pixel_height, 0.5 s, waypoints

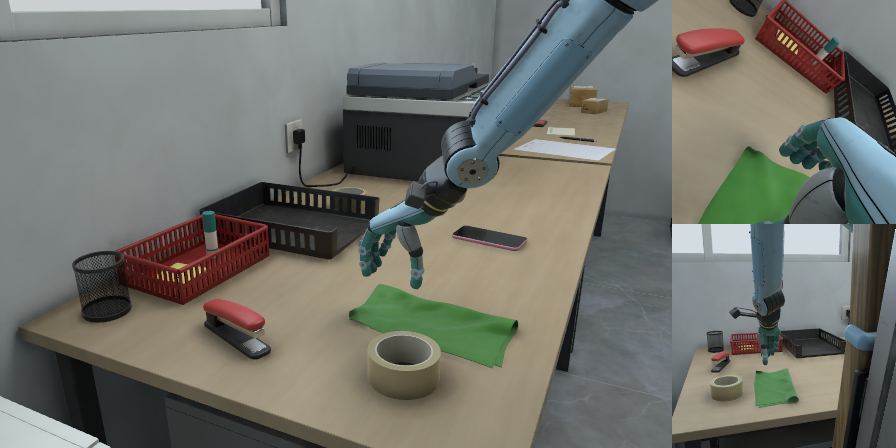R 80 396 840, 0 100 0, -81 0 59, 70, tips 15 4 125, 21 90 126, 4 89 125, -12 90 122, -27 91 109. Camera 483, -1 35 94, 100 2 0

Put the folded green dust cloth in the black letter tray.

R389297043500499500501t500499500i500501500m500501500r500501500l500502500
